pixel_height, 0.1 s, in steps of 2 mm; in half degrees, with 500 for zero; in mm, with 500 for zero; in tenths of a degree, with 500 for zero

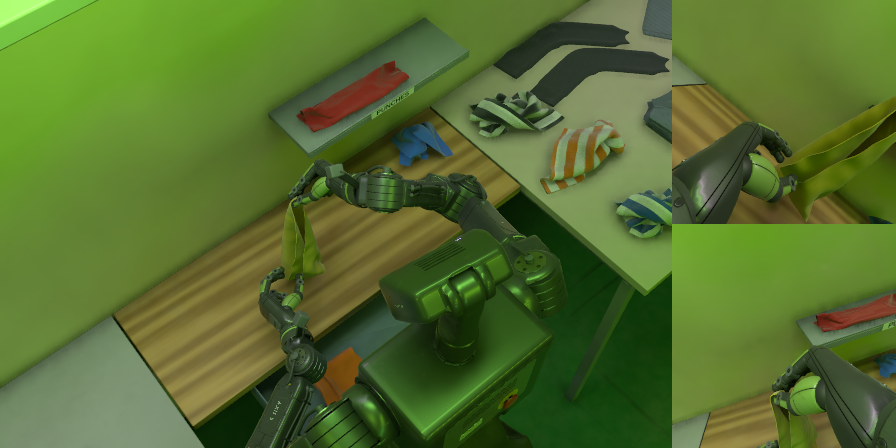R -142 1289 921, -75 65 -12, -15 1 99, 0, tips 13 37 126, 24 49 125, 7 51 127, -10 43 56, -22 42 51. L -176 1497 858, 28 23 93, 96 0 -29, 24, tips 16 -28 124, 24 -67 125, 6 -66 125, -10 -40 66, -21 -39 59. Base. Camera 2433, -4 83 55, 100 5 0

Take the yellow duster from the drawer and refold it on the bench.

R296196572t504521493i498492497m498490495r499500500l500500500 L289275469499513501493t499496500i500504500m500504500r500500500l500500499 B500500500
